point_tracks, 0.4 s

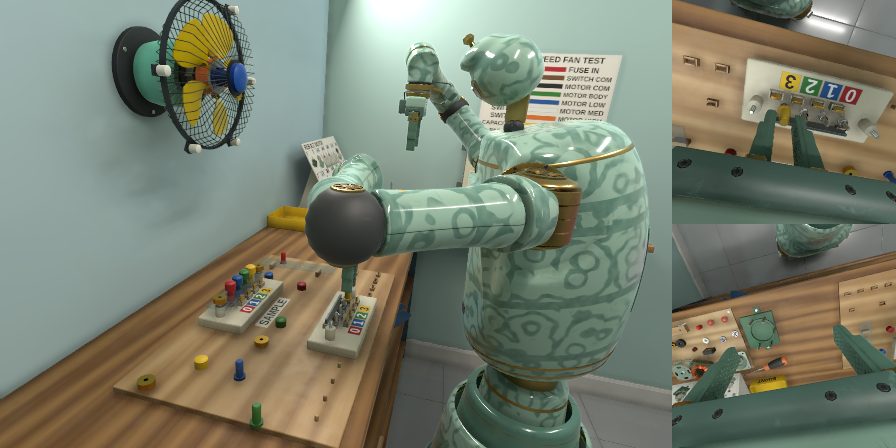R 207 -216 1090, -6 95 29, -26 27 -93, 110. L 25 116 798, -6 95 30, -27 27 -92, 20. Base. Camera 426, 6 -95 -30
0: (416.8, 96.4, 1.055)
1: (413.6, 140.9, 1.151)
2: (409.4, 145.1, 1.030)
10: (352.6, 224.0, 0.762)
11: (345.4, 286.0, 0.779)
12: (350.2, 277.8, 0.816)
base: (0.000, 0.000, 0.000)

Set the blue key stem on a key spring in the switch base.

0: (416.9, 96.4, 1.055)
1: (413.6, 140.9, 1.151)
2: (409.5, 145.1, 1.030)
10: (344.7, 214.7, 0.734)
11: (337.4, 279.1, 0.752)
12: (342.8, 270.9, 0.789)
